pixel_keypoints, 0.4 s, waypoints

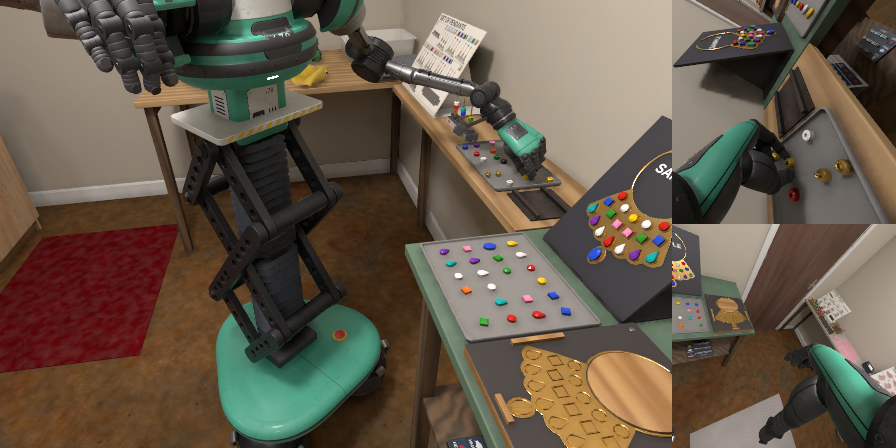R -193 -150 414, 4 83 55, 73 35 -59, 96, tips 15 -12 123, 21 106 124, 4 106 125, -13 107 122, -28 104 102. L 474 -125 1092, 45 67 59, -36 -47 81, 4, tips 14 -34 124, 16 -61 125, 6 -44 71, -10 -40 63, -22 -40 57. Base. Camera 1334, -4 -84 -55

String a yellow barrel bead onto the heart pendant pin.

R251091500 L680357492688413489693417495t502495499i500503499m500500499r500499499l501500499 B500500500
